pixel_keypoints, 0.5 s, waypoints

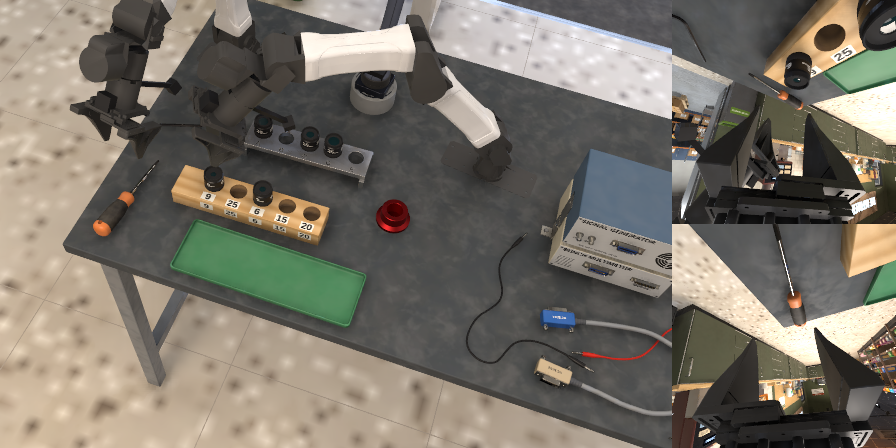R -396 -150 1338, -34 85 41, 87 45 -22, 75. L -223 -139 1326, -68 48 55, 17 84 -52, 60. Camera 1181, 8 -54 -84

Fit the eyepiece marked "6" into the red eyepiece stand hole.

R303291500 L413375539379453541377403540
